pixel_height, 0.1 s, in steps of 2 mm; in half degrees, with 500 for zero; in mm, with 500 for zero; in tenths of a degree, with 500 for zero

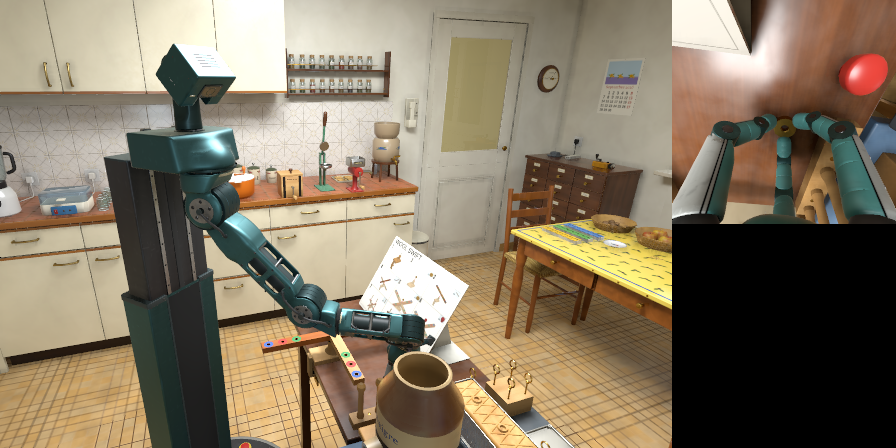R 188 803 908, 0 100 0, -4 0 -100, 24, tips 0 -19 153, 18 11 153, -18 11 153. Base. Camera 1599, 0 34 94, 100 0 0

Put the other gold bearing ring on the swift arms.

R401385396500500500482t500517490i479488486m521488486 B500500500
